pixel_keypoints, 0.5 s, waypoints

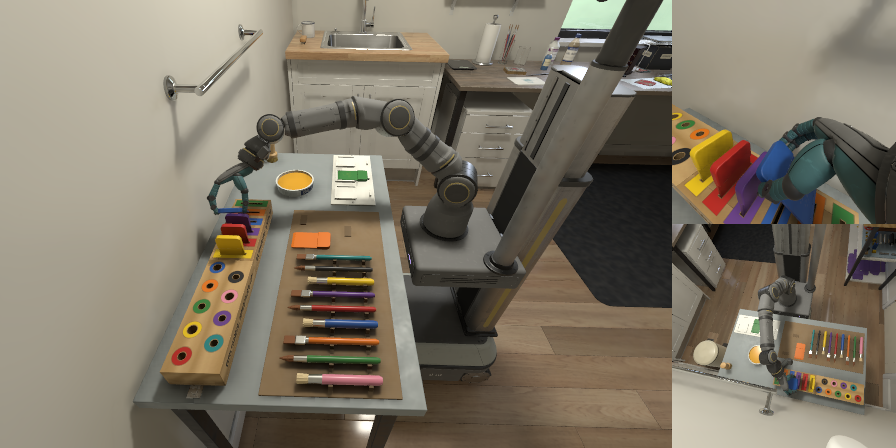R -255 -36 751, 4 99 10, -100 5 -9, 51, tips 13 7 105, 20 71 105, 5 71 105. Base. Camera 577, 1 -75 -66

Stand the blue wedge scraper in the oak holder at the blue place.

R390394490405468489382470491t501516498i500492499m500492499 B500500500
